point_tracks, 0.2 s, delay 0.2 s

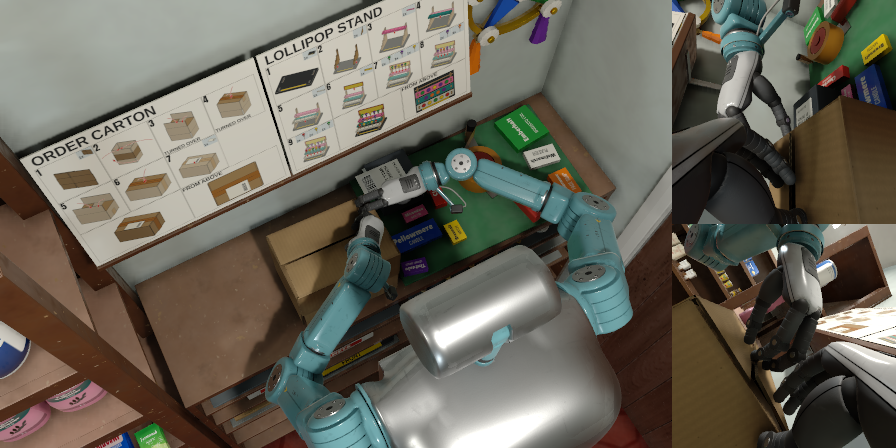R 76 -38 1624, -62 32 72, -73 12 -68, 30, tips 14 24 124, 21 71 125, 4 68 125. L 41 32 1580, -38 14 92, -41 86 -30, 27, tips 11 -25 123, 20 -62 123, 4 -72 125. Base. Camera 1648, -5 -43 -90
0: (406.2, 186.9, 1.538)
1: (376.9, 204.8, 1.641)
2: (361.1, 207.1, 1.607)
3: (0.014, 0.024, 0.124)
4: (0.021, 0.071, 0.125)
5: (0.004, 0.068, 0.125)
10: (377.8, 230.7, 1.470)
11: (349.5, 247.3, 1.573)
12: (358.3, 228.7, 1.587)
13: (0.011, -0.025, 0.123)
14: (0.020, -0.062, 0.123)
15: (0.004, -0.072, 0.125)
base: (0.000, 0.000, 0.000)

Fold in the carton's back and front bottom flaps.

0: (407.5, 184.4, 1.548)
1: (378.6, 202.4, 1.652)
2: (362.6, 204.8, 1.617)
3: (0.015, 0.024, 0.124)
4: (0.021, 0.070, 0.125)
5: (0.004, 0.070, 0.125)
10: (377.1, 227.4, 1.468)
11: (348.4, 246.3, 1.570)
12: (358.9, 224.5, 1.587)
13: (0.015, -0.022, 0.124)
14: (0.021, -0.072, 0.126)
15: (0.004, -0.073, 0.125)
